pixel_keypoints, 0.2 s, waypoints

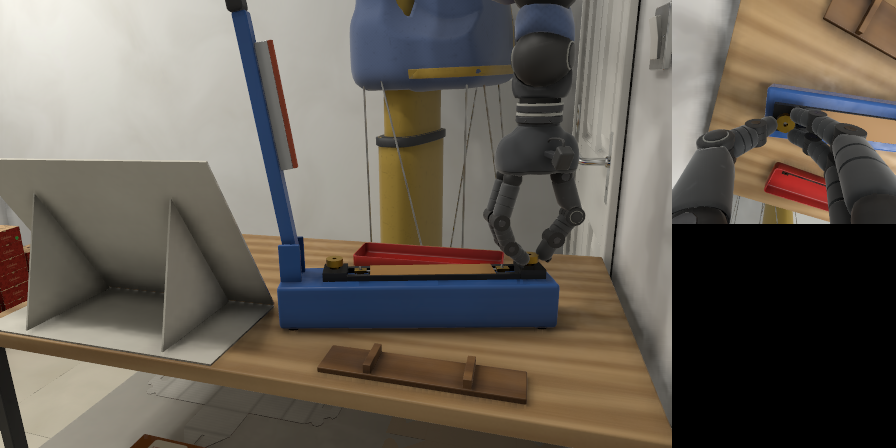R 282 34 753, 4 96 27, -100 4 0, 15, tips 0 -20 177, 15 17 179, -15 16 178. Base. Camera 356, -4 -96 -27

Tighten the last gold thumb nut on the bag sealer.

R697411499700535493685533503t500512495i500489496m500493497 B500500500
